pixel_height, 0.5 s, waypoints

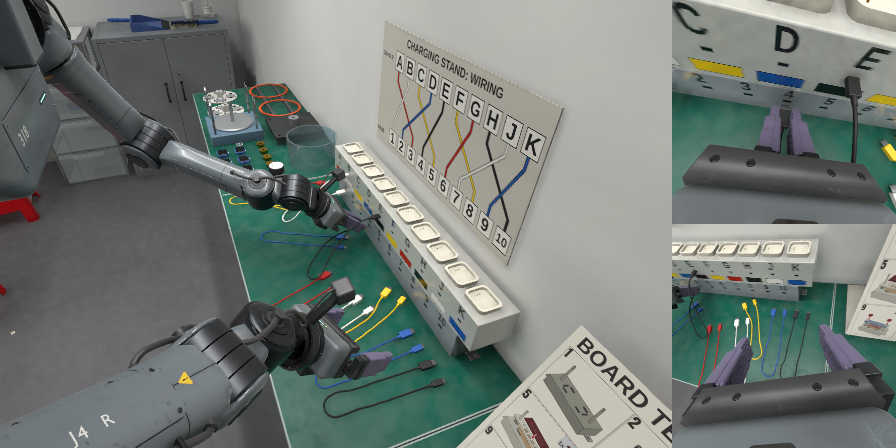R 35 517 385, 58 64 50, 65 0 -76, 94. L 57 659 846, 71 65 27, 35 0 -94, 15. Base. Camera 713, 0 61 79, 100 -1 0

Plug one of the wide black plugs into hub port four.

R357337196 L358223054499501500485 B500500500
